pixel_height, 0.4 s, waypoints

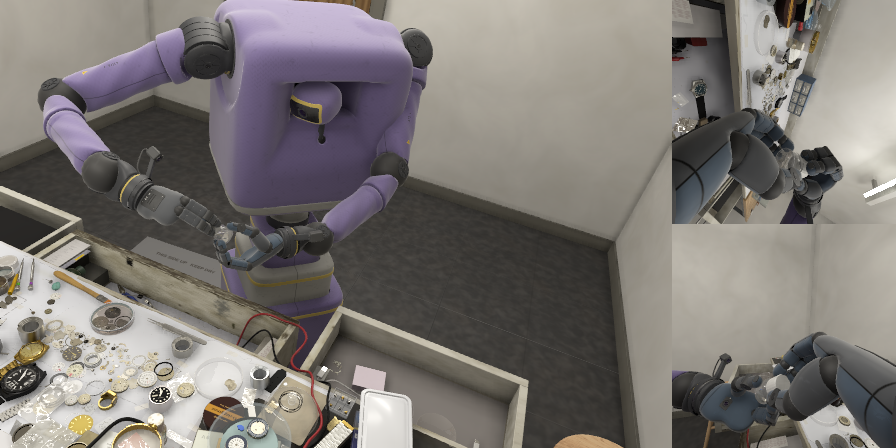R -155 540 751, 76 64 15, 50 -42 -75, 16, tips 18 23 105, 26 55 106, 7 55 106. L -121 567 757, -77 -62 -14, 43 -67 60, 21, tips 17 -21 105, 26 -57 106, 7 -57 106. Camera 720, 8 56 83, 99 -14 0

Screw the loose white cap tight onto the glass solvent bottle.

R204225179528524506486t501528488i500479489m500487495 L226235155492494499485t501473490i500520491m500511496
